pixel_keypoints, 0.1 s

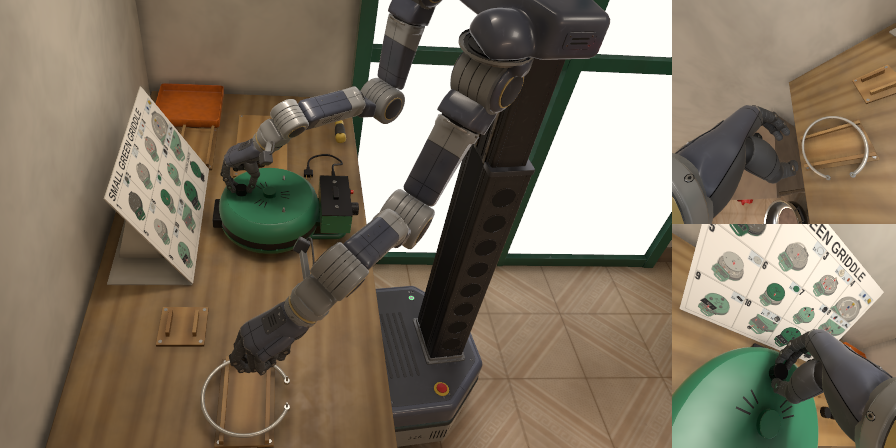R -231 -91 1466, -7 72 69, -98 -16 7, 20, tips 15 28 124, 24 63 126, 6 62 125, -10 41 58, -22 41 52. L -123 229 1027, -8 72 69, 94 -17 28, 42, tips 15 -18 124, 23 -75 126, 6 -75 125, -10 -40 66, -21 -39 60. Base. Camera 1092, 8 -72 -69

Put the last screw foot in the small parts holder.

R403384500410442503400444497t500515496i498489496m500493497r500500499l500500499 L427634500447692500409706499t500500500i500500500m500500500r500500500l500500499 B500500500
